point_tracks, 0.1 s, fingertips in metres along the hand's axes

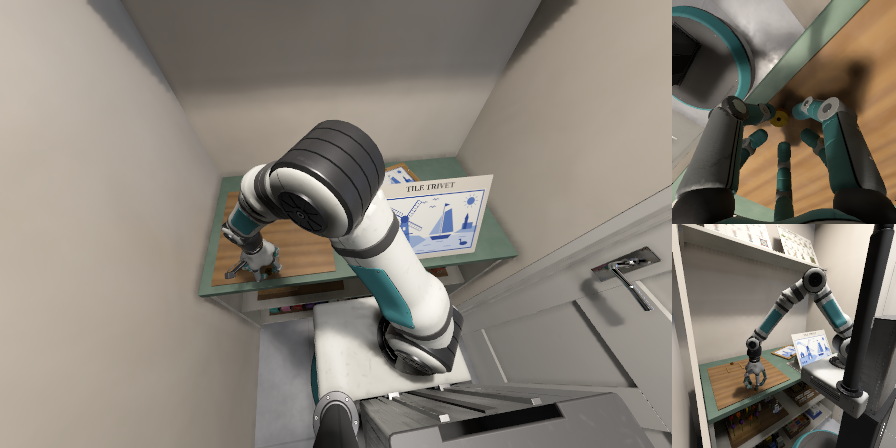R -243 149 781, 0 56 83, 4 -83 56, 44, tips 0 -30 146, 28 -9 146, 18 24 146, -17 24 147, -29 -9 146. Base. Head -8 56. Camera 778, 0 -56 -83
0: (255.2, 250.0, 0.681)
1: (263.3, 274.5, 0.763)
2: (267.2, 257.4, 0.799)
3 thumb: (0.000, -0.030, 0.146)
4 index: (0.028, -0.009, 0.146)
5 middle: (0.018, 0.024, 0.146)
6 ring: (-0.017, 0.024, 0.147)
7 little: (-0.029, -0.009, 0.146)
base: (0.000, 0.000, 0.000)
head: (-0.135, 0.977)

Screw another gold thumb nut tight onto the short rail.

0: (256.5, 251.4, 0.684)
1: (264.5, 275.7, 0.766)
2: (268.2, 258.6, 0.801)
3 thumb: (0.000, -0.029, 0.146)
4 index: (0.028, -0.010, 0.146)
5 middle: (0.017, 0.024, 0.146)
6 ring: (-0.017, 0.025, 0.147)
head: (-0.136, 0.977)
